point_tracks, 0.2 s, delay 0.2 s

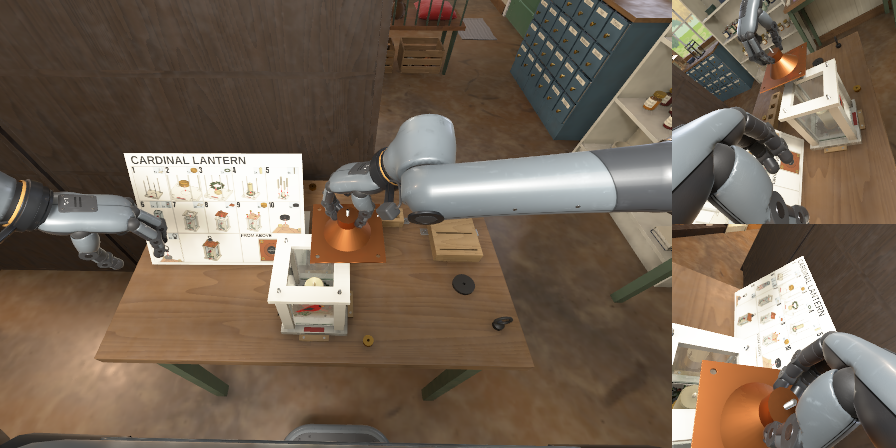R 21 -15 587, 1 60 80, -84 -43 33, 31, tips 16 23 123, 26 69 124, 6 70 124, -13 42 57. L -324 49 504, -1 61 79, -87 38 -30, 45, tips 17 -16 123, 26 -77 125, 6 -77 125, -13 -40 66. Base. Head 1 53. Camera 1599, 0 -60 -80
0: (348.2, 167.9, 0.492)
1: (357.9, 221.0, 0.579)
2: (335.1, 209.7, 0.596)
3: (0.016, 0.023, 0.123)
4: (0.026, 0.069, 0.124)
5: (0.006, 0.070, 0.124)
6: (-0.013, 0.042, 0.057)
10: (89.3, 204.5, 0.409)
11: (113.5, 261.4, 0.495)
12: (156.0, 245.1, 0.514)
13: (0.017, -0.016, 0.123)
14: (0.026, -0.077, 0.125)
15: (0.006, -0.077, 0.125)
16: (-0.013, -0.040, 0.066)
base: (0.000, 0.000, 0.000)
head: (0.017, 0.921)

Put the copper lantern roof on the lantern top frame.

0: (306.1, 197.5, 0.476)
1: (319.0, 245.7, 0.566)
2: (303.1, 237.0, 0.577)
3: (0.023, 0.062, 0.107)
4: (0.024, 0.049, 0.118)
5: (0.006, 0.050, 0.116)
6: (-0.013, 0.043, 0.056)
10: (89.2, 204.6, 0.409)
11: (113.5, 261.5, 0.495)
12: (156.0, 245.2, 0.514)
14: (0.027, -0.077, 0.125)
